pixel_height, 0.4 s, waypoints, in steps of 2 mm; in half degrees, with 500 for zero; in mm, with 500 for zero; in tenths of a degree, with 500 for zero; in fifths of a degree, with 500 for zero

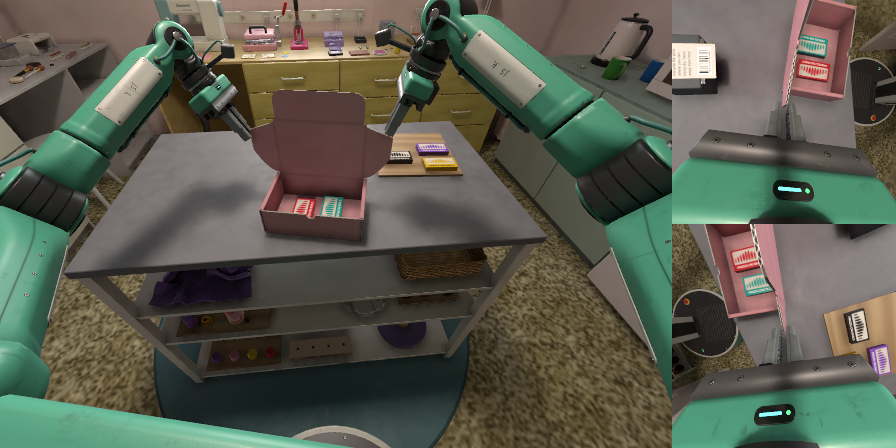R 119 289 581, -33 94 4, 12 0 99, 7. L -213 322 623, 54 84 -6, -12 1 -99, 7. Base. Head 7 46. Camera 1300, 0 71 71, 100 0 0

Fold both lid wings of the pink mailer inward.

R385139492500500500501 L254142477500500500501 B500500500
